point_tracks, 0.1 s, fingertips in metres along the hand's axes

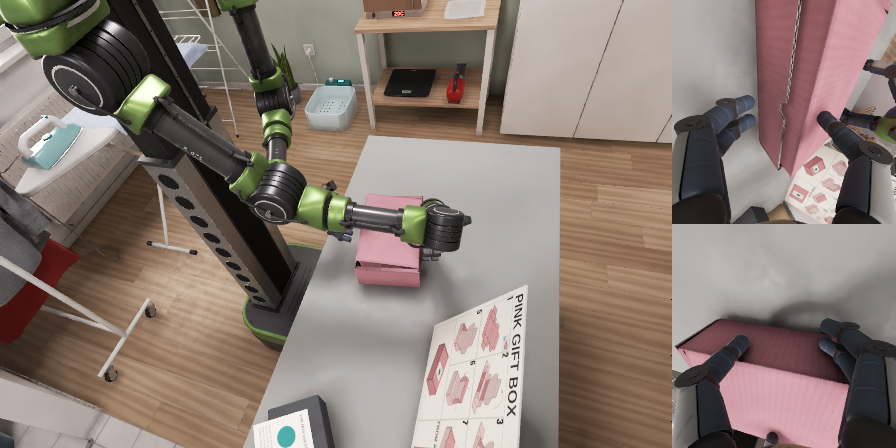R 234 36 992, 10 41 91, 0 91 -41, 79, tips 0 -49 146, 12 47 146, -12 47 147. L 58 15 1015, 72 55 43, 66 -35 -66, 68, tips 0 46 145, 12 -40 146, -12 -39 146. Base. Camera 1769, -19 -60 -78
0: (431.9, 217.5, 0.883)
1: (424.2, 219.5, 1.012)
2: (428.1, 255.2, 0.972)
3 thumb: (0.000, -0.049, 0.146)
4 index: (0.012, 0.047, 0.146)
5 middle: (-0.012, 0.047, 0.147)
10: (323.8, 202.4, 0.964)
11: (369.1, 222.7, 0.986)
12: (345.5, 234.0, 1.044)
13 thumb: (0.000, 0.046, 0.145)
14 index: (0.012, -0.040, 0.146)
15 middle: (-0.012, -0.039, 0.146)
base: (0.000, 0.000, 0.000)

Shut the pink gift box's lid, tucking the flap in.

0: (431.9, 217.4, 0.883)
1: (424.1, 219.3, 1.012)
2: (428.1, 255.3, 0.971)
10: (325.3, 205.0, 0.973)
11: (368.7, 226.6, 1.000)
12: (345.6, 236.4, 1.054)
13 thumb: (0.000, 0.041, 0.146)
14 index: (0.012, -0.039, 0.146)
